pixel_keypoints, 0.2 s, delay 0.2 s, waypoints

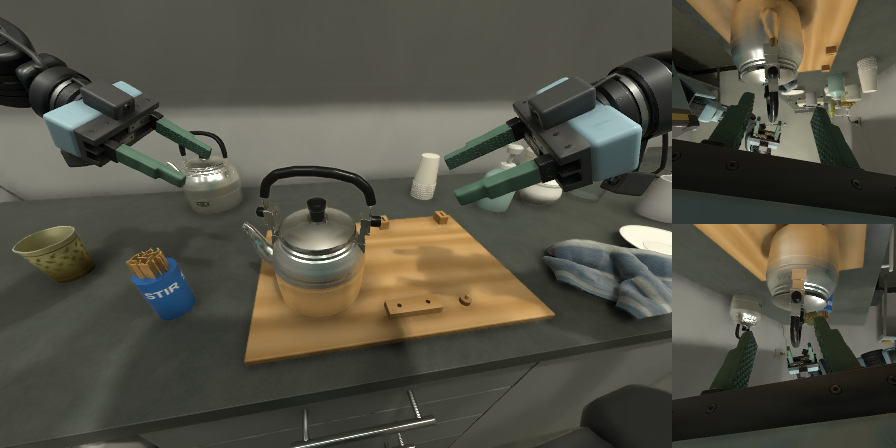R 156 -60 278, -76 33 56, -14 76 -64, 60. L -213 -89 325, 82 45 34, 14 -75 65, 60. Base. Head -15 34. Camera 347, 0 -83 -56

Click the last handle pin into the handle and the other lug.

done
